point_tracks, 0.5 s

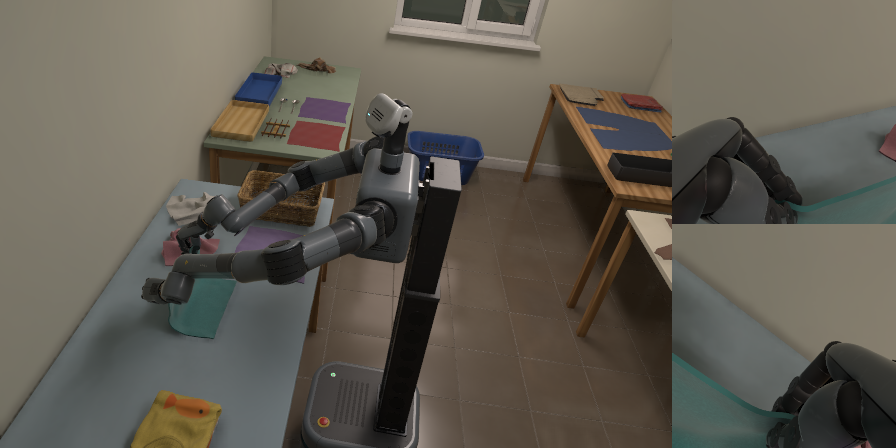R -484 101 1815, -8 81 58, -98 -16 9, 0, tips 16 38 124, 24 52 125, 6 50 125, -13 47 121. L -509 205 1634, 4 34 94, 98 16 -10, 0, tips 12 -37 123, 23 -47 124, 6 -52 126, -13 -48 121. Base. Camera 2098, 9 -82 -57
0: (186.5, 224.2, 1.745)
1: (192.3, 253.8, 1.814)
2: (186.6, 252.9, 1.815)
3: (0.016, 0.038, 0.124)
4: (0.024, 0.052, 0.125)
5: (0.006, 0.050, 0.125)
6: (-0.013, 0.047, 0.121)
10: (150.8, 281.9, 1.521)
11: (168.2, 291.9, 1.633)
12: (161.9, 290.8, 1.635)
13: (0.012, -0.037, 0.123)
14: (0.023, -0.047, 0.124)
15: (0.006, -0.052, 0.126)
16: (-0.013, -0.048, 0.121)
base: (0.000, 0.000, 0.000)

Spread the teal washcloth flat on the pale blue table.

0: (174.9, 231.6, 1.771)
1: (180.9, 260.6, 1.839)
2: (175.2, 259.6, 1.841)
3: (0.022, 0.071, 0.108)
4: (0.022, 0.032, 0.116)
5: (0.006, 0.039, 0.119)
6: (-0.012, 0.048, 0.120)
10: (137.8, 290.0, 1.546)
11: (155.6, 299.0, 1.659)
12: (149.3, 297.9, 1.660)
13: (0.021, -0.068, 0.109)
14: (0.022, -0.030, 0.115)
15: (0.006, -0.040, 0.120)
16: (-0.013, -0.049, 0.121)
